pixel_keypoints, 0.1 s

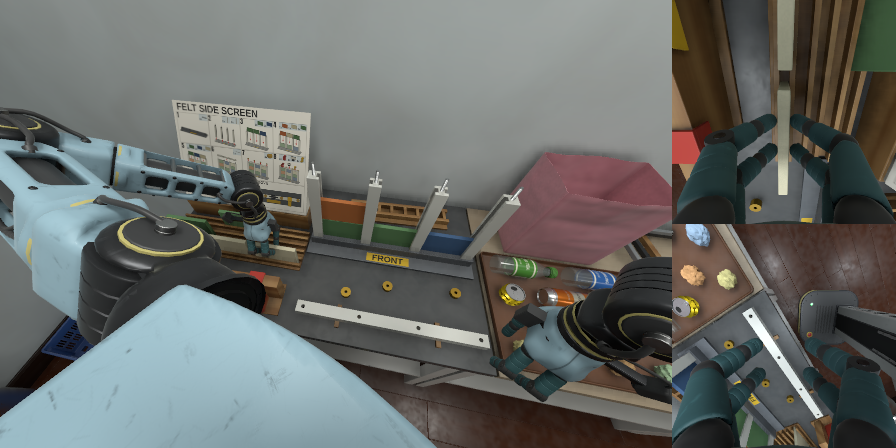R 287 207 379, 0 61 79, -65 61 -46, 42, tips 18 -29 131, 19 29 131, -19 29 131, -19 -29 131. L -196 63 683, 0 61 79, 18 -78 60, 13, tips 19 14 131, 19 -15 131, -19 -15 131, -19 14 131. Base. Head 41 52. Camera 665, 0 -61 -79

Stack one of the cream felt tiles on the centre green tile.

R736665500t500500500i500500500m500500500r500499500 L421495508433527503430538511t500497500i500504500m500504500r500496500 B500500500
